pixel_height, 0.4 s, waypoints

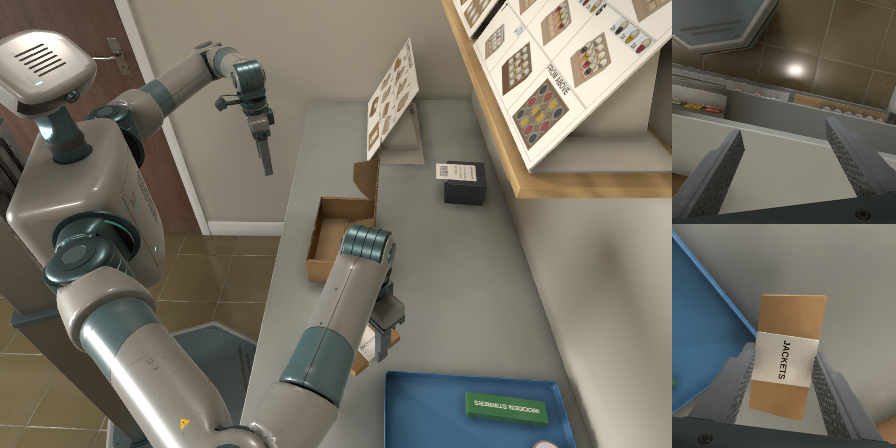R 27 726 432, 1 100 -1, -63 1 78, 57. L -243 708 1021, 0 100 0, -30 0 95, 85. Base. Camera 845, -3 69 72, 100 5 0

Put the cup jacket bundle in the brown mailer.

R318292122500440501490 L264161137500500500500 B500500500
